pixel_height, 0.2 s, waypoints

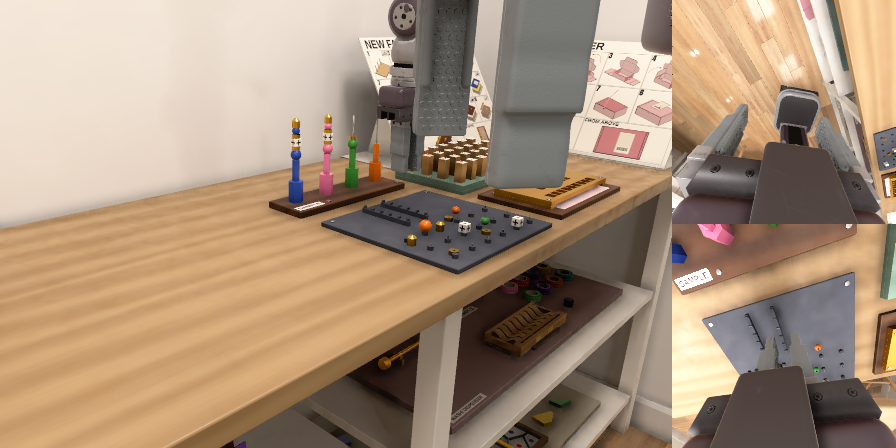R 119 224 938, 0 100 0, 77 0 64, 20. L 66 49 273, 0 100 0, -15 0 99, 94. Base. Camera 303, 1 33 94, 100 -3 0

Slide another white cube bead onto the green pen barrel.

R426178066500496500500 L476129254500500500500 B500500500
